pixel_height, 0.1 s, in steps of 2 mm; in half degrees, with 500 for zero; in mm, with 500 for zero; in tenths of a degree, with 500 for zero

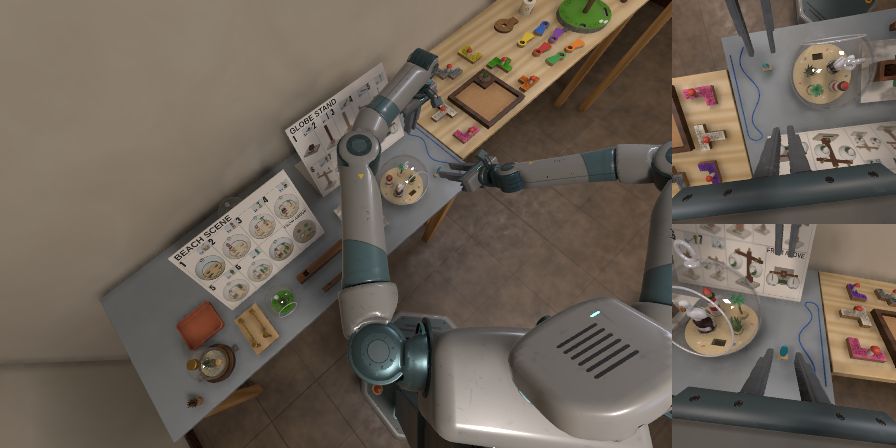R 308 1023 597, -46 71 54, 76 0 65, 39. L 173 922 716, 0 100 0, -76 0 -64, 13. Base. Camera 1898, -8 93 37, 100 9 0

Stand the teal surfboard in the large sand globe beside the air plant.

R441169424500500500500 L409126488 B500500500
